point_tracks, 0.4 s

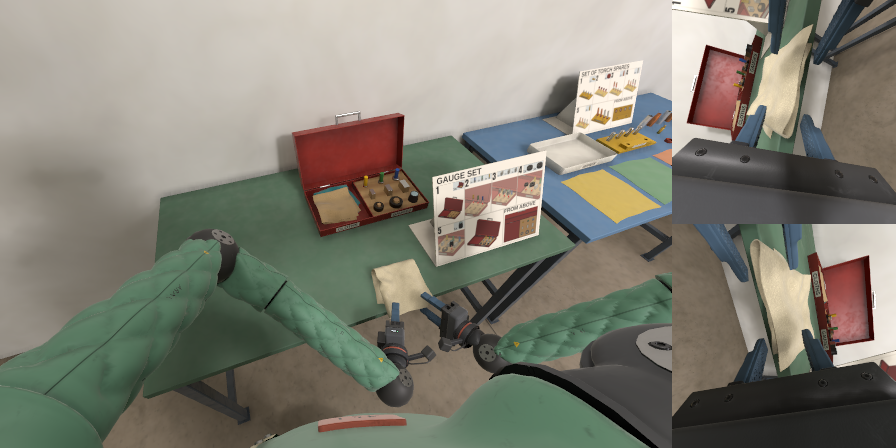R 267 238 835, -54 -36 76, -12 -86 -49, 49. L 174 262 815, 20 -50 84, 11 86 49, 49. Base. Head -14 49. Camera 796, 0 -66 -76
0: (459.9, 328.7, 0.744)
1: (424.0, 310.9, 0.852)
2: (424.9, 294.2, 0.818)
10: (393.7, 349.4, 0.714)
11: (394.9, 321.1, 0.831)
12: (394.6, 304.5, 0.798)
base: (0.000, 0.000, 0.000)
head: (-0.249, 0.849)

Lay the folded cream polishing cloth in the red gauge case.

0: (458.0, 326.3, 0.748)
1: (422.5, 308.9, 0.856)
2: (423.3, 292.2, 0.822)
10: (393.5, 346.0, 0.719)
11: (394.8, 318.3, 0.836)
12: (394.5, 301.7, 0.803)
